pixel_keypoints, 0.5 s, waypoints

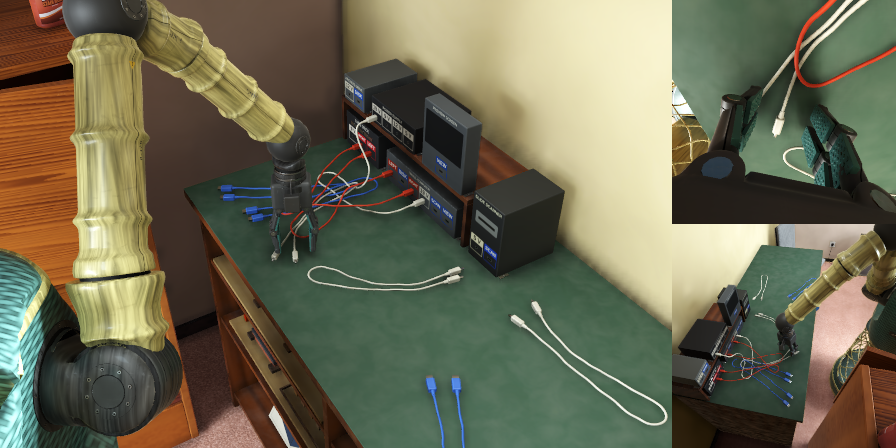R -86 33 1590, 3 85 52, 100 -6 4, 60. Base. Camera 1862, -3 -78 -62

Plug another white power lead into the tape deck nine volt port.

R455455504454530505463528504 B500500500
